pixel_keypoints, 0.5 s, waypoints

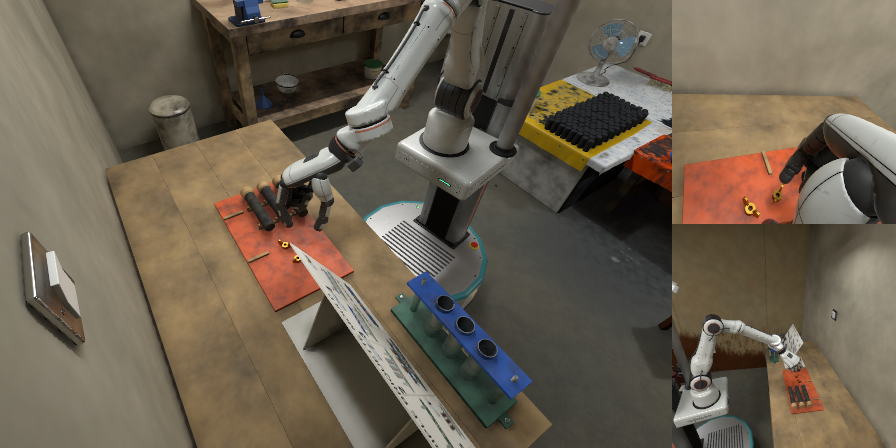R -80 -4 892, -6 85 53, -99 -12 8, 30, tips 21 31 176, 22 103 178, 9 62 105, -14 57 94, -30 56 85. Base. Camera 782, 3 -67 -74

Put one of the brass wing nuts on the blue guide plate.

R449442563459507559438499563t500501500i500500500m500500500l500500500 B500500500
